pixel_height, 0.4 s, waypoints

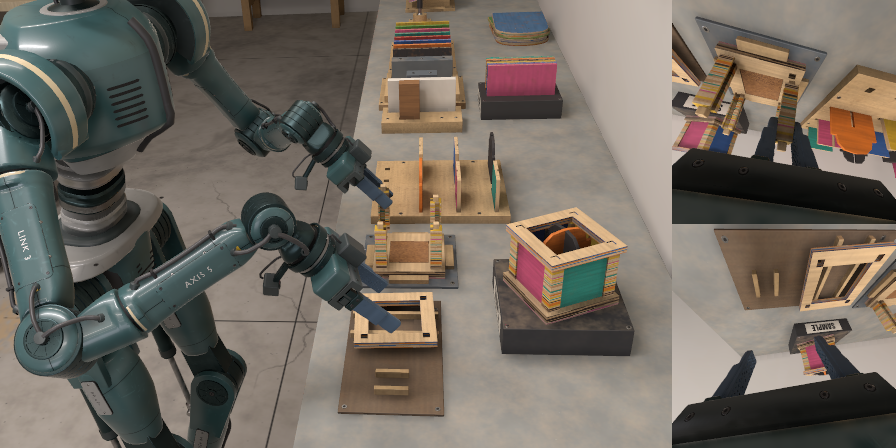R 26 628 838, 68 73 9, -13 0 99, 82. L 48 668 1210, 68 73 -7, 10 0 100, 19. Base. Camera 758, -3 51 86, 100 6 0

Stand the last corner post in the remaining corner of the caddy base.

R382301131500501500500 L383199086500500500481 B500500500
